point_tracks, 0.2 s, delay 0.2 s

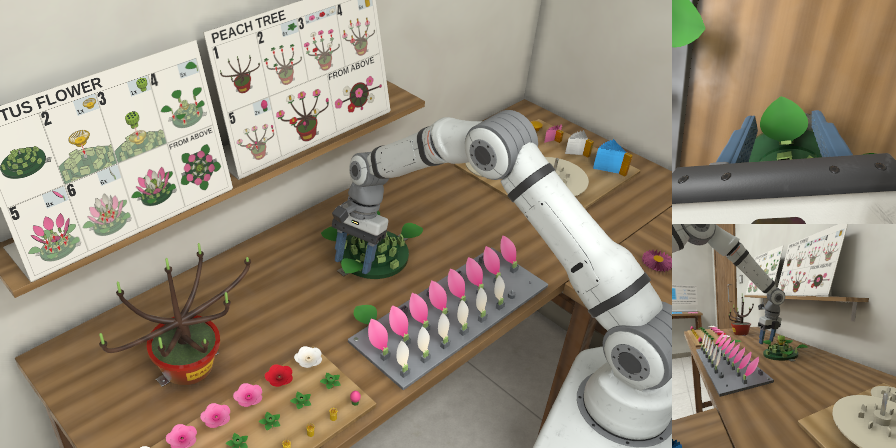R 37 83 1715, -15 89 44, -85 -34 41, 60. Camera 1188, 1 -78 -63
0: (360.9, 212.2, 1.662)
1: (367.7, 267.4, 1.699)
2: (336.6, 254.1, 1.731)

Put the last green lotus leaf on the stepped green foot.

0: (364.3, 213.1, 1.612)
1: (367.0, 270.4, 1.648)
2: (343.9, 251.2, 1.698)
